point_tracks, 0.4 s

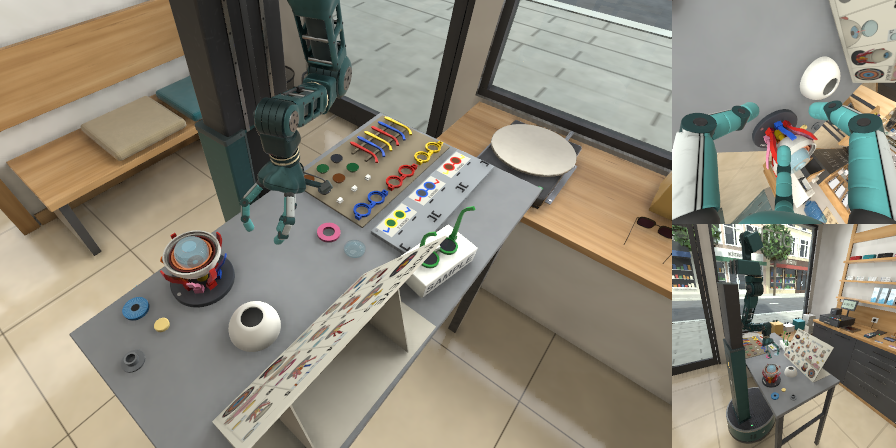R -140 12 844, -27 92 27, -42 14 -90, 66, tips 0 -41 152, 36 21 152, -36 21 152. Base. Camera 759, 1 -66 -75
0: (282.5, 174.6, 0.811)
1: (280.1, 225.6, 0.882)
2: (257.3, 231.9, 0.805)
3: (0.000, -0.041, 0.152)
4: (0.036, 0.021, 0.152)
5: (-0.036, 0.021, 0.152)
base: (0.000, 0.000, 0.000)

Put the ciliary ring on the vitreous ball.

0: (302.9, 173.6, 0.820)
1: (308.8, 220.4, 0.903)
2: (273.7, 222.8, 0.858)
3: (0.000, -0.042, 0.152)
